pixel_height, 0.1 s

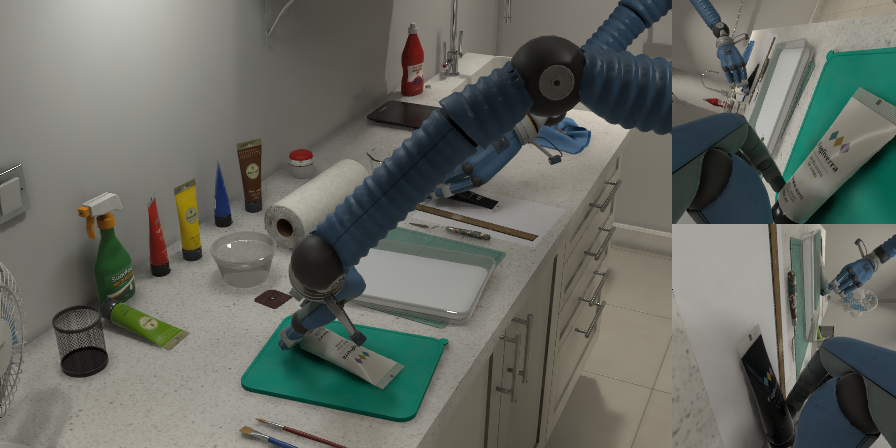R 224 911 1970, -72 57 38, -47 0 -88, 24, tips 27 39 198, 28 109 200, 11 70 119, -19 64 107. L -79 890 1344, -48 82 31, -54 0 -84, 38, tips 26 -31 198, 27 -119 200, 11 -70 120, -19 -65 107. Camera 938, -1 45 89, 100 2 0

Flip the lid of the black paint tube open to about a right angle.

R438185027500500500495t500503500i500496500m500500500r500500500 L309302092500500500499t500500500i500500500m499500500r500500499
